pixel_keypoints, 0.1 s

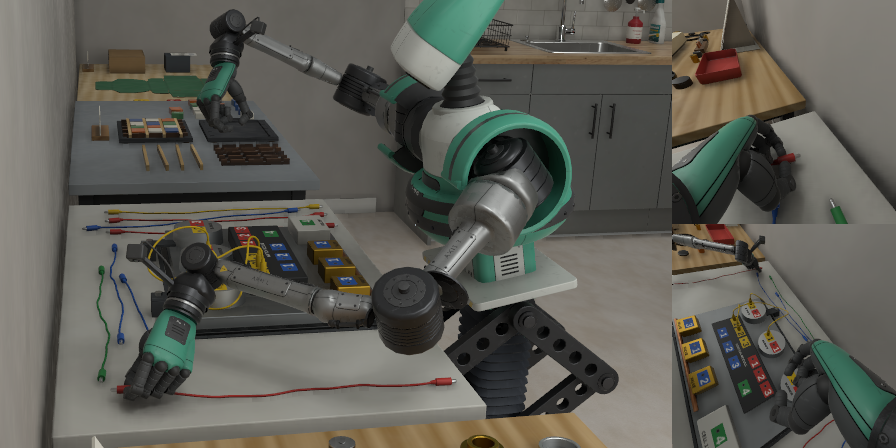R -197 -188 2042, 39 89 22, -60 43 -68, 11, tips 17 28 107, 17 66 108, 6 43 74, -10 40 66, -21 39 60. L -302 247 1466, -56 82 15, -18 -29 94, 0, tips 18 -35 106, 19 -56 107, 6 -43 66, -9 -40 59, -21 -40 53. Base. Camera 680, 4 -96 -29

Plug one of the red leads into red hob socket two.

R377276500406356499397362501t500499500i500500500m500500500r500500500l501500499 L337610491293704494292711497t500499499i500502499m500499498r500499498l500499499 B500500500
